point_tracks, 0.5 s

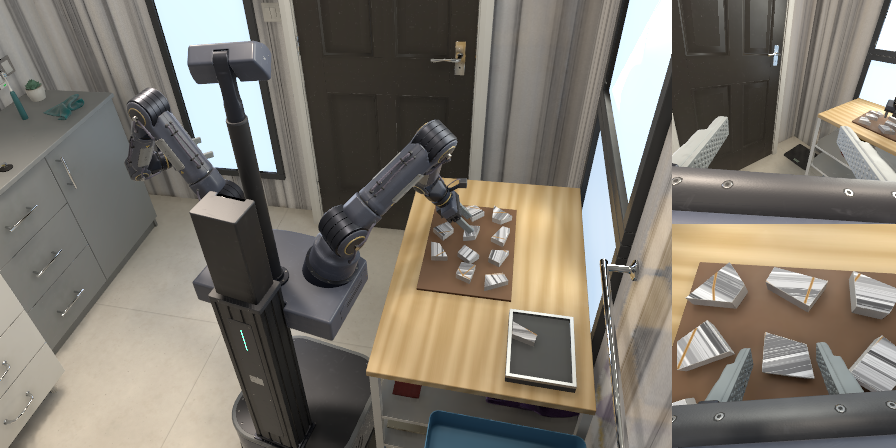R 435 -6 1876, 70 58 41, -9 64 -76, 64. L -447 -258 1923, 86 -34 39, 51 49 -71, 110. Base. Camera 2060, -10 -76 -64
0: (444.6, 199.4, 1.826)
1: (466.1, 213.3, 1.907)
2: (468.4, 229.6, 1.844)
10: (167.9, 157.1, 1.877)
11: (209.3, 154.4, 1.877)
12: (196.0, 139.1, 1.969)
base: (0.000, 0.000, 0.000)

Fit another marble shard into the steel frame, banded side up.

0: (448.8, 204.3, 1.835)
1: (470.0, 217.8, 1.917)
2: (472.5, 234.2, 1.853)
10: (167.8, 157.2, 1.877)
11: (209.2, 154.5, 1.877)
12: (195.8, 139.2, 1.969)
base: (0.000, 0.000, 0.001)
